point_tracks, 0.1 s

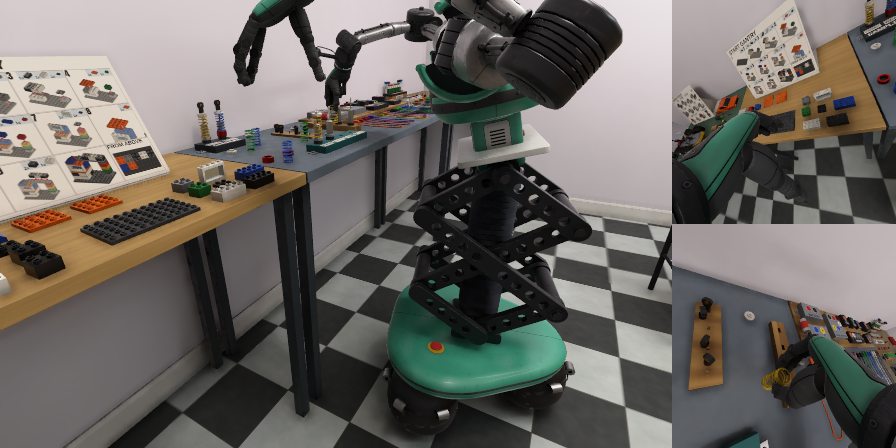R -8 -408 1271, 3 91 41, -36 -37 86, 20, tips 15 29 124, 24 64 126, 6 64 125, -10 42 59, -22 41 53. L -85 -239 588, 4 91 42, 99 1 -12, 96, tips 15 12 123, 21 -106 124, 4 -106 125, -13 -107 122, -28 -104 102. Base. Camera 1042, -3 -91 -41
0: (331.8, 68.5, 1.222)
1: (334.8, 106.4, 1.254)
2: (330.8, 105.3, 1.288)
3: (0.015, 0.029, 0.124)
4: (0.024, 0.064, 0.126)
5: (0.006, 0.064, 0.125)
6: (-0.010, 0.042, 0.059)
7: (-0.022, 0.041, 0.053)
10: (274.0, -13.5, 0.538)
11: (318.0, 72.7, 0.581)
12: (247.7, 75.8, 0.594)
13: (0.015, 0.012, 0.123)
14: (0.021, -0.106, 0.124)
15: (0.004, -0.106, 0.125)
16: (-0.013, -0.107, 0.122)
17: (-0.028, -0.104, 0.102)
base: (0.000, 0.000, 0.000)

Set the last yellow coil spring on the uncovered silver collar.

0: (330.4, 57.4, 1.176)
1: (332.9, 97.0, 1.214)
2: (330.3, 96.4, 1.236)
3: (0.016, 0.036, 0.123)
4: (0.023, 0.060, 0.125)
5: (0.006, 0.062, 0.124)
6: (-0.010, 0.042, 0.058)
10: (273.8, -13.3, 0.537)
11: (317.9, 73.0, 0.581)
12: (247.5, 76.0, 0.594)
